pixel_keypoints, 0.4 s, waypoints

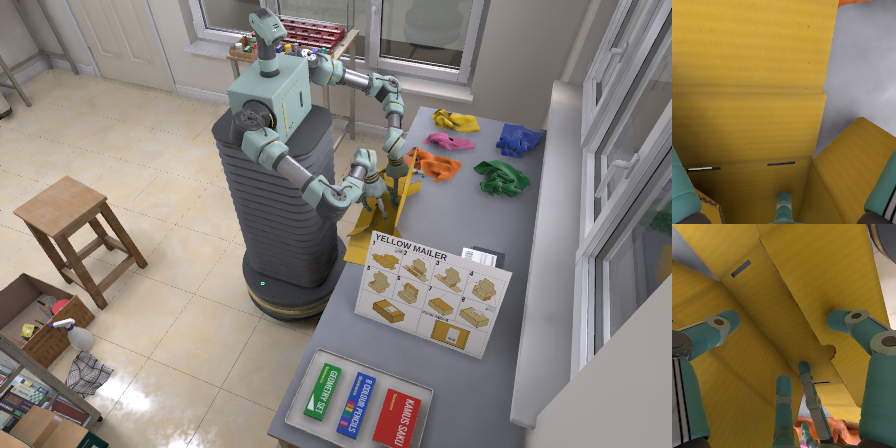R 179 -59 1689, 32 70 63, -14 -63 77, 90, tips 0 -53 146, 46 26 147, -46 26 147. L 271 -157 1849, 20 62 76, 94 -34 2, 142, tips 0 109 127, 96 -56 128, -95 -55 129. Base. Camera 2036, -3 -67 -75

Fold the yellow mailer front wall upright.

R534438499545484499541462494i479494500m500501500 L557418505579436504543455507t500501500i493502505m509494503 B500500500
